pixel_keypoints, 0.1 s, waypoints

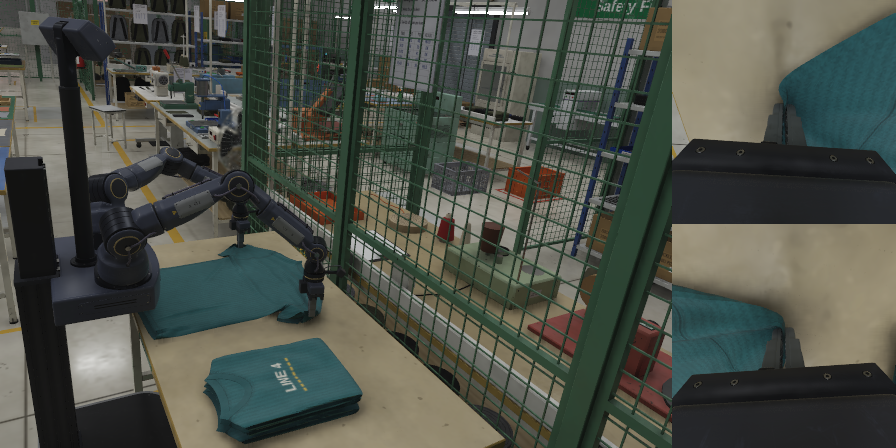R -80 287 1672, -8 93 35, 24 36 -90, 4. L -412 89 2200, -8 93 35, 49 34 -80, 3. Base. Camera 904, 8 -93 -35

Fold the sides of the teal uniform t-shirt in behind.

R474569501472618499472620504 L404491500404531502403530498 B501500500
